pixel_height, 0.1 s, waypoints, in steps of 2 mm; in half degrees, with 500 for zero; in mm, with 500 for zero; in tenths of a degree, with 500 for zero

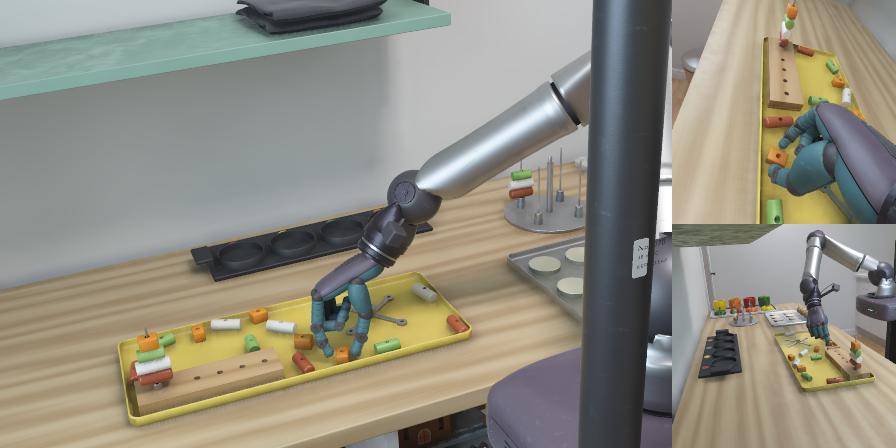R -50 651 1013, -2 95 -31, -100 0 7, 12, tips 15 28 124, 15 66 126, 6 43 74, -10 41 66, -21 39 59. Base. Camera 1498, -4 41 91, 100 9 0

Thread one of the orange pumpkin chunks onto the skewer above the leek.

R341349421501501500499t500500500i501500500m500500500r500500500l500500500 B500500500
